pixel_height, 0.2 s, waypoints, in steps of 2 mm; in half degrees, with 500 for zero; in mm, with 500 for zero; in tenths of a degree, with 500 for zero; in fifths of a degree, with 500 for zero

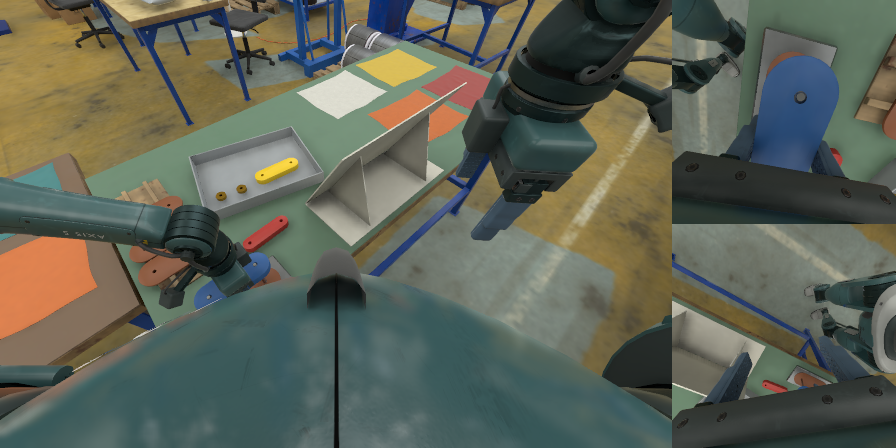R 169 235 204, 0 100 1, -9 1 -100, 88. L -199 508 198, 0 100 1, -67 -1 74, 55. Base. Head 0 55. Camera 1420, 0 82 57, 100 0 0

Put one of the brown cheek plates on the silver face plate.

R474196592 L239284456499501500490 B500500500 E500500
